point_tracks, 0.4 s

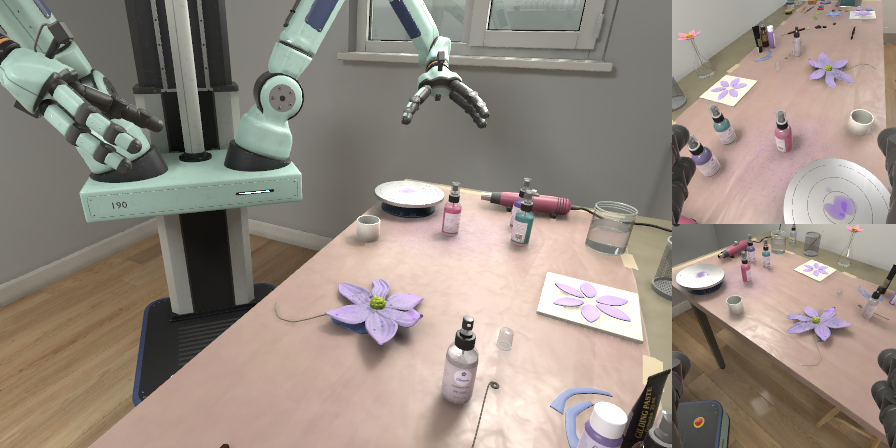R -296 -132 645, 81 47 36, 16 42 -90, 152, tips 0 -92 177, 15 90 178, -15 90 178. L 265 -261 1059, -5 80 -59, -100 -1 8, 152, tips 0 92 177, 15 -91 178, -15 -91 178. Camera 1180, 1 -91 -41
0: (53.1, 87.8, 0.602)
1: (149.8, 122.4, 0.723)
2: (120.5, 149.6, 0.568)
3: (0.000, -0.092, 0.177)
4: (0.015, 0.090, 0.178)
5: (-0.015, 0.090, 0.178)
10: (438.8, 86.0, 1.129)
11: (407.8, 116.7, 1.065)
12: (479.3, 115.9, 1.052)
13: (0.000, 0.092, 0.177)
14: (0.015, -0.091, 0.178)
15: (-0.015, -0.091, 0.178)

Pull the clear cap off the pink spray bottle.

0: (66.4, 91.9, 0.609)
1: (159.3, 125.7, 0.729)
2: (134.9, 152.5, 0.578)
3: (0.000, -0.085, 0.177)
4: (0.015, 0.083, 0.178)
5: (-0.015, 0.083, 0.178)
10: (438.9, 87.1, 1.115)
11: (408.7, 120.5, 1.055)
12: (479.2, 118.0, 1.040)
13: (0.000, 0.085, 0.177)
14: (0.015, -0.083, 0.178)
15: (-0.015, -0.083, 0.178)
